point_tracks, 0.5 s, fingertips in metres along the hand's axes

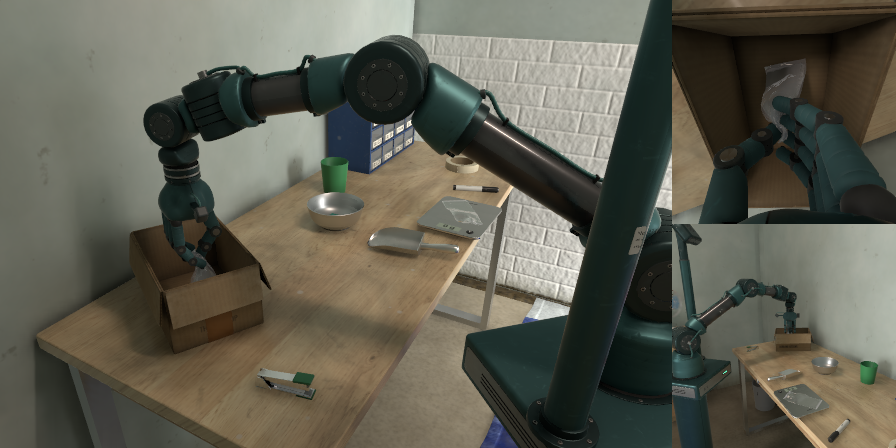R -264 53 908, 0 90 44, -85 23 -47, 0, tips 0 -11 144, 35 -3 145, 12 4 148, -12 4 148, -35 -4 145. Camera 580, 0 -90 -44
0: (184.4, 192.0, 0.855)
1: (198.5, 250.3, 0.913)
2: (187.8, 253.0, 0.904)
3 thumb: (0.000, -0.011, 0.144)
4 index: (0.035, -0.003, 0.145)
5 middle: (0.012, 0.004, 0.148)
6 ring: (-0.012, 0.004, 0.148)
7 little: (-0.035, -0.004, 0.145)

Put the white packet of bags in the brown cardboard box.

0: (179.9, 203.3, 0.910)
1: (193.3, 257.6, 0.968)
2: (183.2, 260.3, 0.958)
3 thumb: (0.000, -0.003, 0.141)
5 middle: (0.012, -0.003, 0.146)
6 ring: (-0.012, -0.003, 0.146)
7 little: (-0.035, -0.003, 0.145)
